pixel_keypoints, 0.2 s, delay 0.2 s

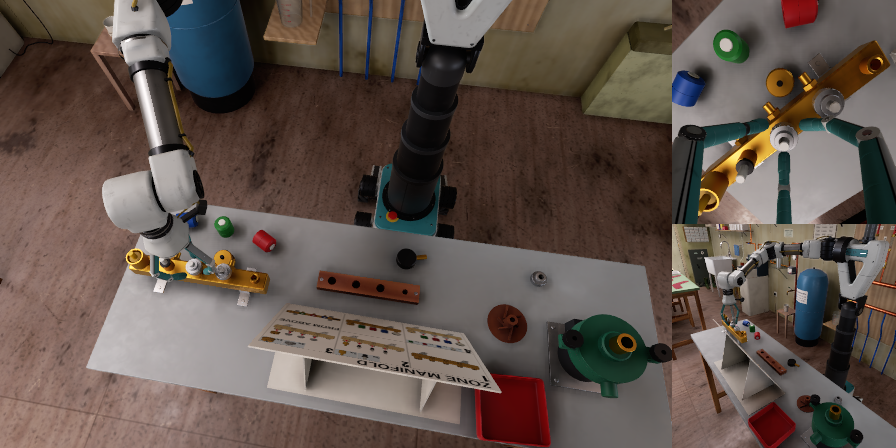R -308 92 916, 2 45 89, 19 88 -44, 43, tips 0 -28 199, 24 14 200, -24 14 200. Base. Camera 947, -2 -45 -89

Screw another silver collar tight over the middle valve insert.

R338527499346555489369568509t500501500i500500500m500500500 B500500500
